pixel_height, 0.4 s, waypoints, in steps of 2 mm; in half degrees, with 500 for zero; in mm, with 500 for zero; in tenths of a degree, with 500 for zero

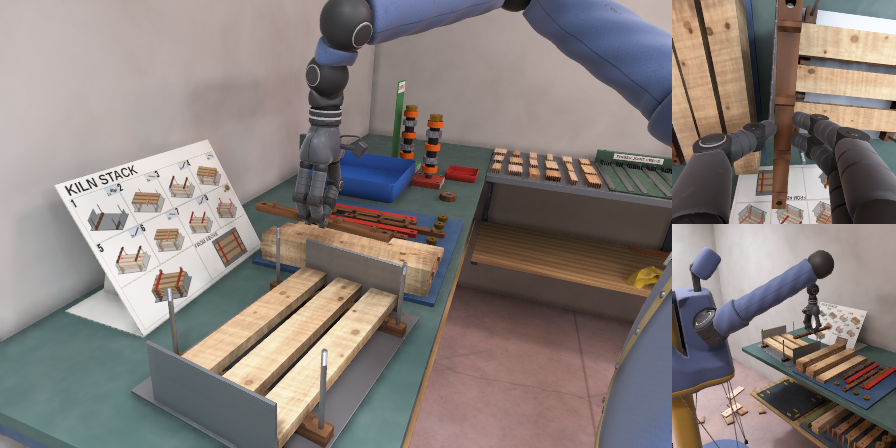R -15 332 837, -1 100 -2, -45 -2 -89, 18, tips 0 -22 176, 15 19 178, -15 19 178. Base. Camera 1372, 2 39 92, 100 -5 0

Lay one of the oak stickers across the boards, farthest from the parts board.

R291237525498503500485t500520491i500483493m500484494 B500500500
